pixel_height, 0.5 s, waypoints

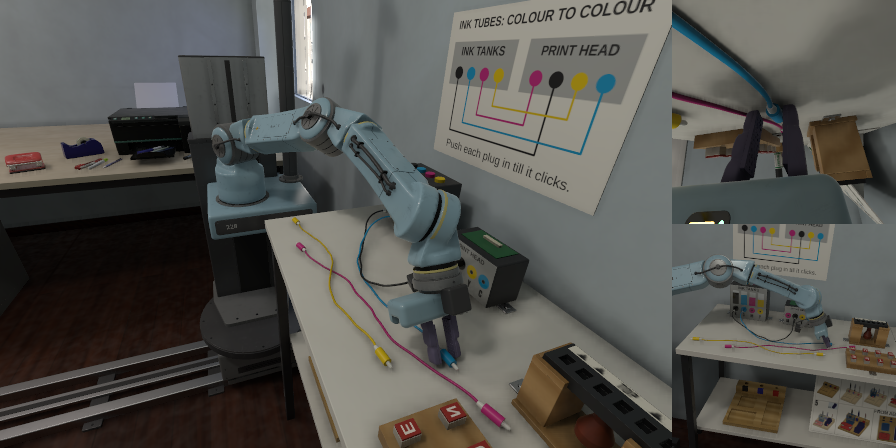R 170 372 340, 20 87 -45, 92 -1 38, 22. Camera 388, 1 46 89, 100 -2 0

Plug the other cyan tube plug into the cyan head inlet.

R450348015500500500478
